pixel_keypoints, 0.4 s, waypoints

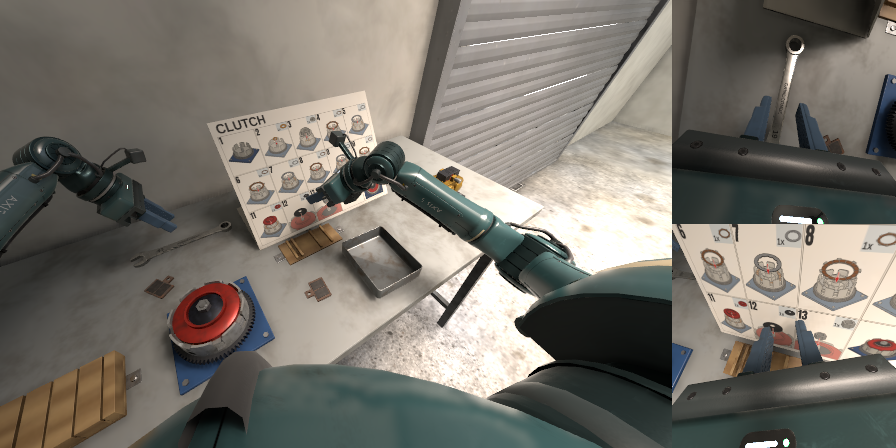R -48 -72 591, -65 19 74, 52 -60 61, 30. L -391 -6 562, 38 47 79, 55 58 -61, 33. Base. Head -19 44. Camera 464, 0 -72 -69

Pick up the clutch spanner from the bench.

R513431499 L307477594355525580352506576 B500500500 E500500
